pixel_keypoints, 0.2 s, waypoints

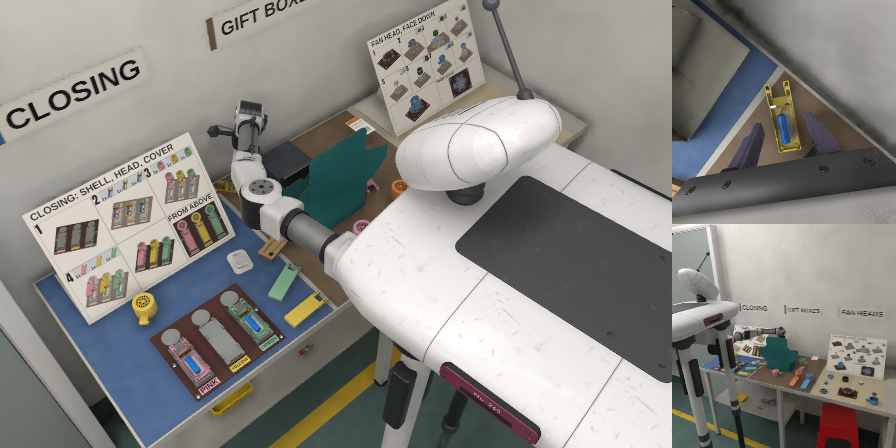R -275 -134 1732, -25 63 73, -4 -76 65, 57. Base. Camera 1283, 1 -65 -76

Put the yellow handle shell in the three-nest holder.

R407384504400444505402418502 B500500500
